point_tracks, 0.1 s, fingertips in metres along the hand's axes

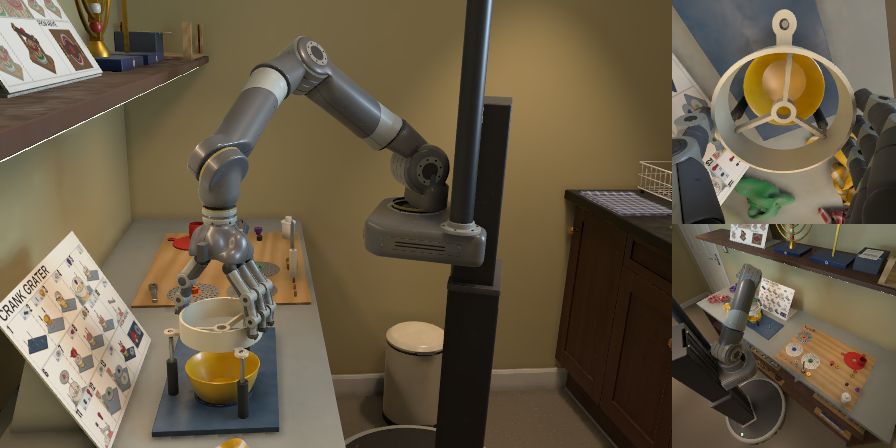R -212 165 1170, -3 96 27, 93 13 -34, 148, tips 0 -87 176, 30 81 179, 0 84 178, -30 81 178. Base. Camera 672, 3 -96 -28
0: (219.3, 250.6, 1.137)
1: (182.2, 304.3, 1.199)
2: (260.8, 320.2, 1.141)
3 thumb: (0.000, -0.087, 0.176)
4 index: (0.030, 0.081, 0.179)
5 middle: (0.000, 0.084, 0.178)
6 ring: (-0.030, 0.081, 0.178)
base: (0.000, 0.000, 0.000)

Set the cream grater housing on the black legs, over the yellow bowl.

0: (219.4, 257.5, 1.141)
1: (185.7, 311.4, 1.200)
2: (257.0, 326.1, 1.147)
3 thumb: (0.000, -0.084, 0.177)
4 index: (0.030, 0.082, 0.179)
5 middle: (0.000, 0.080, 0.179)
